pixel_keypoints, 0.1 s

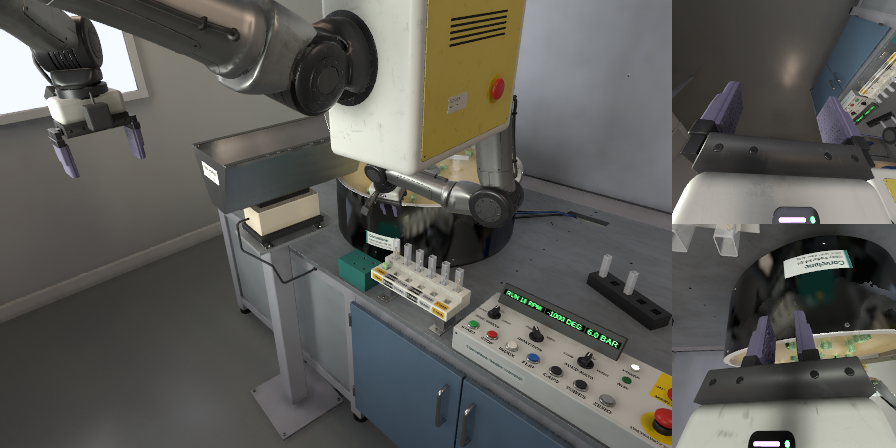R 173 -47 1323, 27 64 72, -84 -21 50, 26. L -376 -107 704, 6 87 48, 72 -37 59, 94. Base. Camera 858, -6 -87 -48

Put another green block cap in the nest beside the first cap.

R562404550570457534555454529 L245288500304387500233417500 B500500500
